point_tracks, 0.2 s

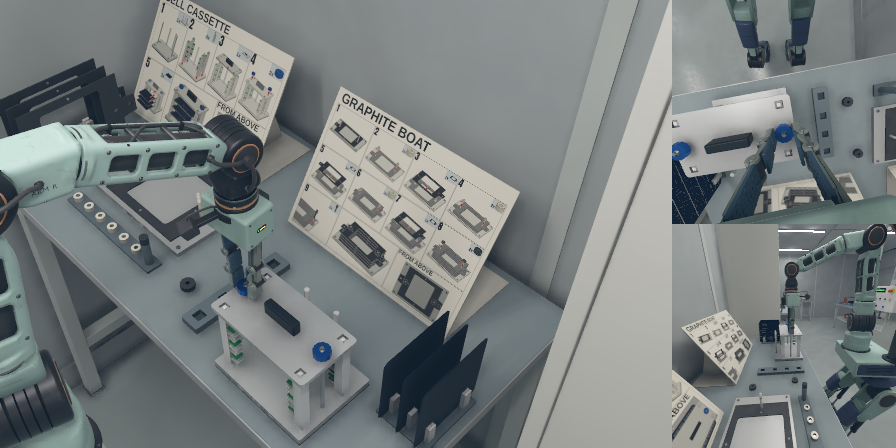R -146 90 1253, -2 70 72, -76 -47 44, 29. Base. Camera 1135, 1 -71 -70
0: (238.9, 227.3, 1.167)
1: (255.1, 286.9, 1.242)
2: (233.7, 271.7, 1.263)
base: (0.000, 0.000, 0.000)

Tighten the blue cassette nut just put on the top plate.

0: (239.4, 227.2, 1.167)
1: (258.0, 288.4, 1.240)
2: (232.0, 270.0, 1.266)
